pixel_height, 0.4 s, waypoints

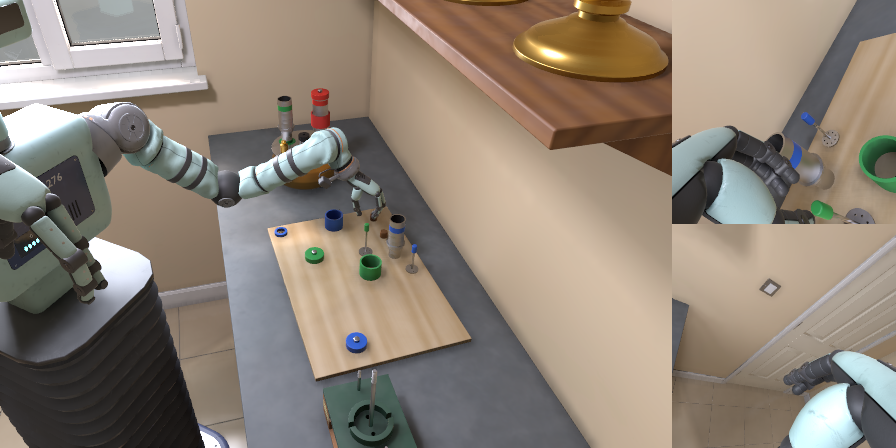R -237 288 311, 0 100 0, 91 0 -42, 81, tips 13 -10 103, 18 89 104, 3 90 105. L 77 775 1030, 0 100 0, -99 0 12, 23, tips 13 -22 105, 20 -58 106, 5 -57 106. Base. Camera 920, 0 62 79, 100 0 0

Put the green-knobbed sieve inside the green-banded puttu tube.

R046264632500500500500 L366217126500500500500t500500500i500500500m500500500 B500500500
